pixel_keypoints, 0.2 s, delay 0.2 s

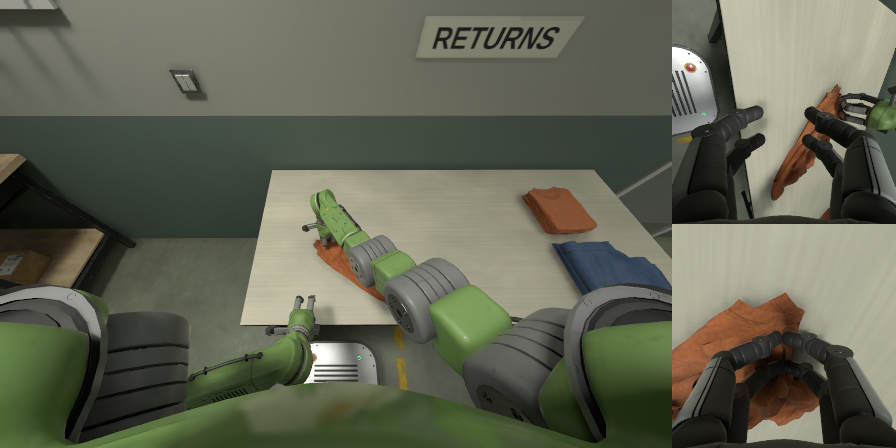R -39 65 958, 0 54 84, -29 -81 52, 0, tips 19 -8 144, 18 6 143, -18 4 142, -18 -5 142. L -91 274 709, 1 -3 100, 0 -100 -3, 45, tips 19 30 147, 18 -31 147, -18 -30 147, -18 31 147. Base. Head 0 57. Camera 872, 0 -54 -84

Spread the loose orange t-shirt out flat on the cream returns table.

R490496485492522487490516487t500526484i500466476m500467476r500533477 L464655500470610500470644500t500500500i500500500m500500500r500500500 B500500500 E500499
